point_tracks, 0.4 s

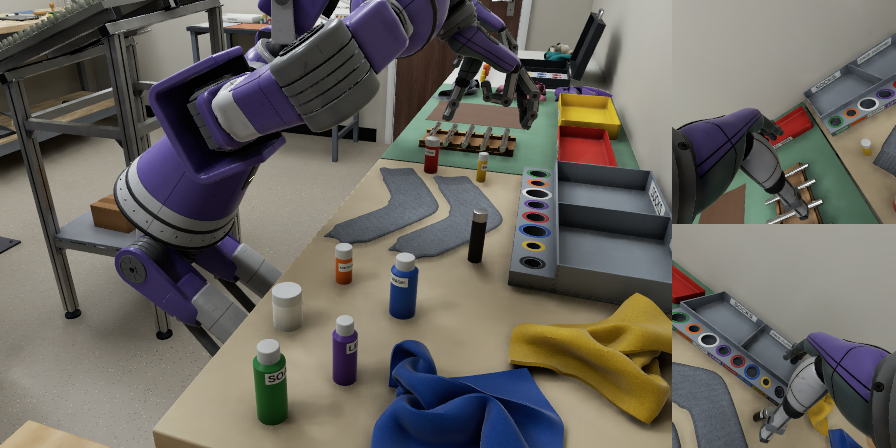R 232 -166 841, 0 90 45, 97 12 -23, 96, tips 15 -11 123, 23 103 125, 6 105 125, -10 40 67. L 334 -363 1241, 0 90 45, -97 -12 23, 96, tips 15 12 123, 21 -106 124, 4 -106 125, -12 -107 122. Base. Camera 455, 0 -89 -45
0: (496.2, 33.2, 0.788)
1: (447.8, 112.5, 0.855)
2: (525.4, 117.8, 0.828)
3: (0.015, -0.011, 0.123)
4: (0.023, 0.103, 0.125)
5: (0.006, 0.105, 0.125)
6: (-0.010, 0.040, 0.067)
10: (488.8, 6.4, 1.187)
11: (456.1, 61.8, 1.254)
12: (508.6, 64.3, 1.227)
13: (0.015, 0.012, 0.123)
14: (0.021, -0.106, 0.124)
15: (0.004, -0.106, 0.125)
16: (-0.012, -0.107, 0.122)
base: (0.000, 0.000, 0.000)

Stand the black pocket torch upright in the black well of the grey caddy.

0: (495.1, 64.6, 0.788)
1: (457.9, 142.8, 0.849)
2: (512.4, 146.2, 0.834)
3: (0.015, 0.009, 0.124)
4: (0.023, 0.080, 0.125)
5: (0.006, 0.085, 0.125)
6: (-0.010, 0.040, 0.066)
10: (488.8, 6.4, 1.187)
11: (456.0, 61.8, 1.254)
12: (508.6, 64.4, 1.227)
